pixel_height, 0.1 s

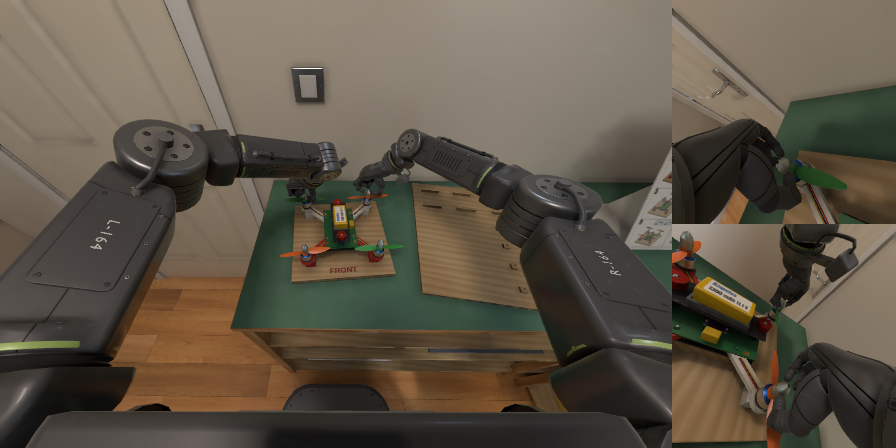R 98 472 515, 0 100 0, -94 0 35, 12, tips 14 22 90, 14 57 91, 5 37 62, -8 34 54, -18 33 49. L -94 473 499, 0 100 0, 77 0 -63, 12, tips 14 -22 91, 14 -57 91, 5 -36 62, -8 -34 56, -18 -33 50. Base. Head 0 50. Camera 563, 0 77 64, 100 0 0

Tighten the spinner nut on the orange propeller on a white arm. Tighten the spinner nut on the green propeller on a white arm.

R367193092500498500499t500500500i500500500m500500500r500500501l500500500 L304197091500500500501t500500500i500500500m500500500r500500500l500500500 B500500500
